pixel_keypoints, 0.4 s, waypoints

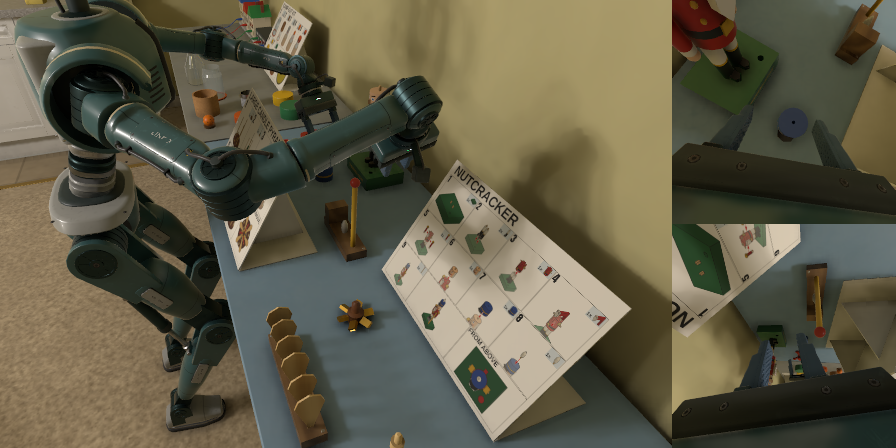R 115 -114 852, -2 32 95, -90 40 -16, 33. L -25 -255 1279, 35 92 15, -79 38 -48, 77. Base. Camera 1474, 0 -79 -62

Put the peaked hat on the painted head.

R568364500571403501545420499 L472334531467398529497387519 B500500500
